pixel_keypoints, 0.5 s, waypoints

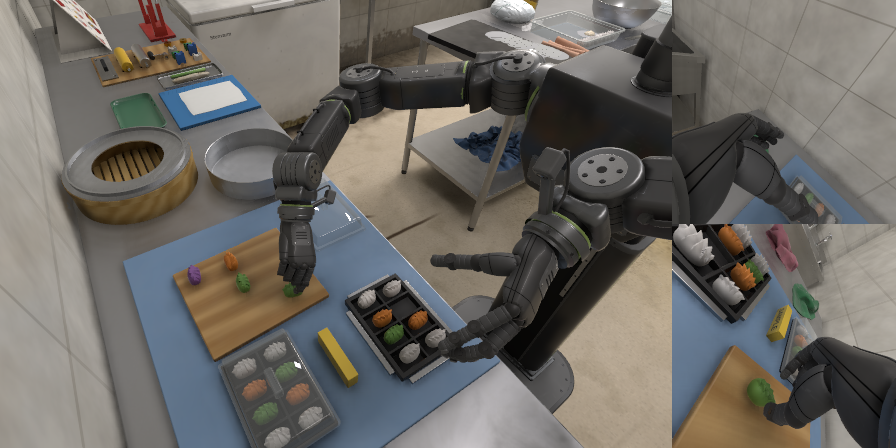R -79 104 736, -32 75 58, 34 66 -67, 20, tips 13 17 104, 12 63 105, 6 36 62, -8 34 55, -18 33 50. L 115 82 416, -87 25 42, 5 -81 59, 81, tips 13 10 103, 18 -89 104, 3 -90 105, -11 -90 102, -24 -88 86. Camera 671, 0 -70 -72

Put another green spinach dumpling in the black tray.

R476523523455578523461605519t500499500i500500500m500500500r500500500l500501499 L733581499
